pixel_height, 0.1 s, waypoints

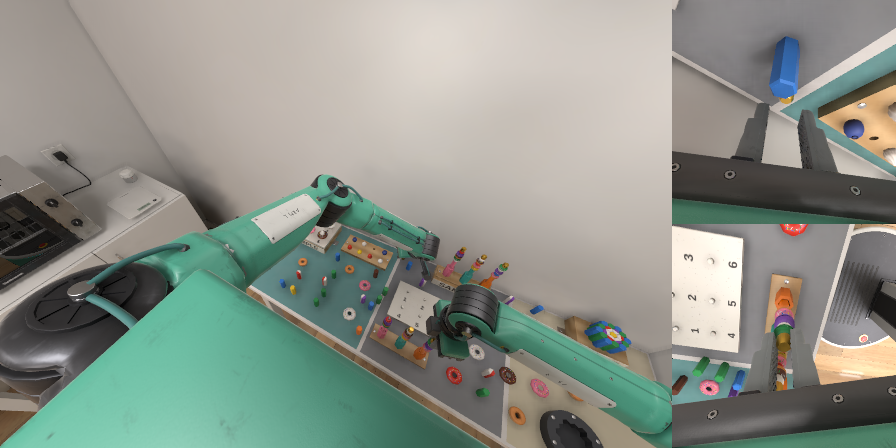R 248 618 157, 0 100 1, -18 1 -98, 13. L 276 752 511, -2 88 47, -100 1 -5, 28. Base. Camera 790, 0 75 67, 100 0 0

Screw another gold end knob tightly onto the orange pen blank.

R434340173500522500512 L404253038 B500500500
